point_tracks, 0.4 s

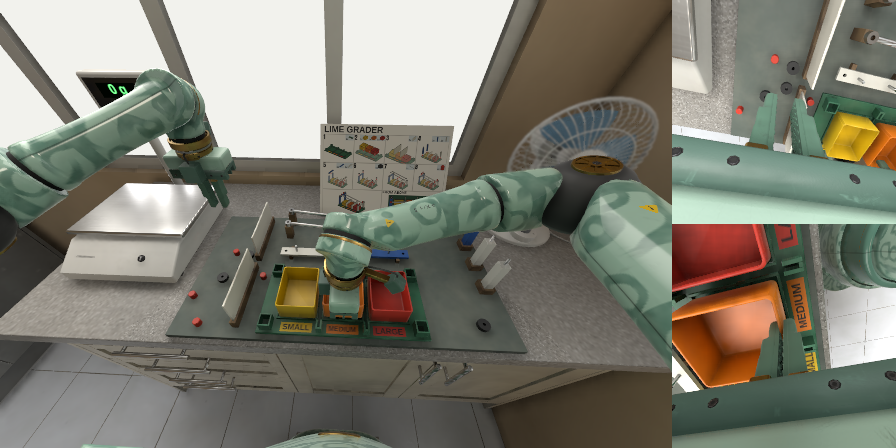R 15 174 465, 0 72 69, -4 69 -72, 2. L -268 -53 513, 0 71 70, 100 3 -3, 16. Base. Camera 532, 0 -72 -69
0: (343.9, 274.0, 0.382)
1: (342.4, 301.8, 0.473)
2: (342.1, 311.9, 0.457)
10: (195.1, 150.9, 0.429)
11: (225.7, 200.2, 0.513)
12: (210.3, 199.7, 0.514)
base: (0.000, 0.000, 0.000)

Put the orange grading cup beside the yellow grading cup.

0: (343.6, 277.0, 0.391)
1: (342.2, 304.1, 0.481)
2: (341.9, 313.3, 0.466)
10: (195.3, 150.9, 0.429)
11: (225.8, 200.2, 0.513)
12: (210.4, 199.7, 0.514)
